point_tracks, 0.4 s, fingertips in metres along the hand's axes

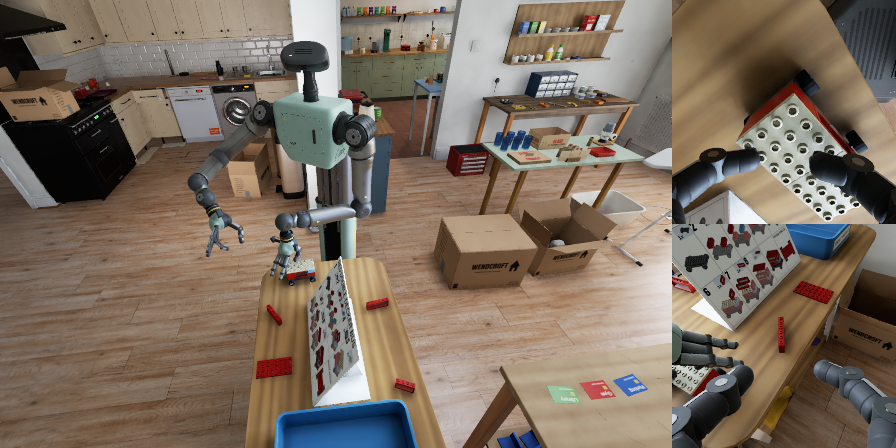R -418 81 1241, 55 82 -16, -75 41 -52, 47, tips 0 -33 144, 23 102 129, 0 31 146, -23 102 129. L -203 185 1393, 5 83 56, 56 -49 67, 34, tips 0 27 129, 23 -101 130, 0 -24 131, -23 -98 133. Base. Camera 1883, -3 -79 -61
0: (218.1, 218.8, 1.261)
1: (240.0, 239.2, 1.259)
2: (224.8, 246.4, 1.224)
3 thumb: (0.000, -0.033, 0.144)
4 index: (0.023, 0.102, 0.129)
5 middle: (0.000, 0.031, 0.146)
6 ring: (-0.023, 0.102, 0.129)
10: (287.0, 242.7, 1.325)
11: (294.4, 260.1, 1.411)
12: (286.7, 266.9, 1.375)
13 thumb: (0.000, 0.027, 0.129)
14 index: (0.023, -0.101, 0.130)
15 middle: (0.000, -0.024, 0.131)
16 ring: (-0.023, -0.098, 0.133)
base: (0.000, 0.000, 0.000)

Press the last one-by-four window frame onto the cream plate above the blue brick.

0: (218.1, 218.8, 1.261)
1: (240.1, 239.2, 1.259)
2: (224.8, 246.5, 1.224)
4 index: (0.023, 0.103, 0.130)
6 ring: (-0.023, 0.103, 0.130)
10: (286.3, 236.9, 1.306)
11: (293.8, 254.8, 1.391)
12: (285.9, 261.6, 1.355)
14 index: (0.023, -0.102, 0.129)
15 middle: (0.000, -0.025, 0.131)
16 ring: (-0.023, -0.103, 0.129)
